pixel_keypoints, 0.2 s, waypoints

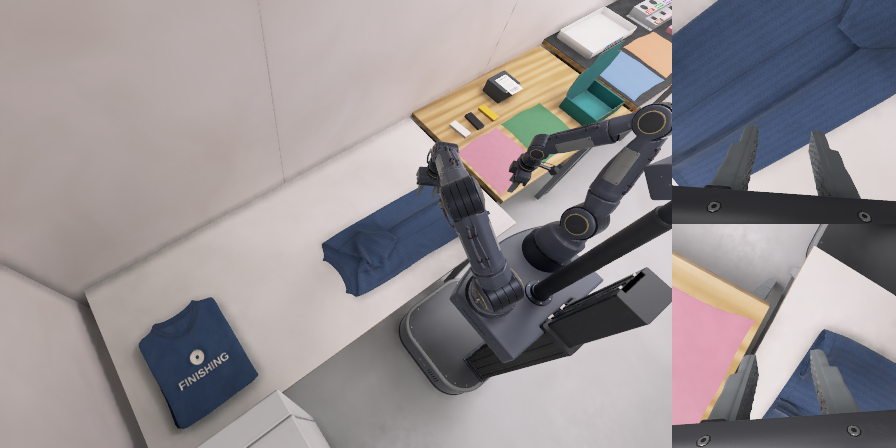R 686 -154 1465, -2 47 88, -36 82 -44, 43. L 333 -116 1387, -5 49 87, -99 -10 0, 42. Base. Camera 1355, 4 -47 -88

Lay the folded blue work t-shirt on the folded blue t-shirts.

R686416502674434502669452502 L602413517585442516601442518 B499499500
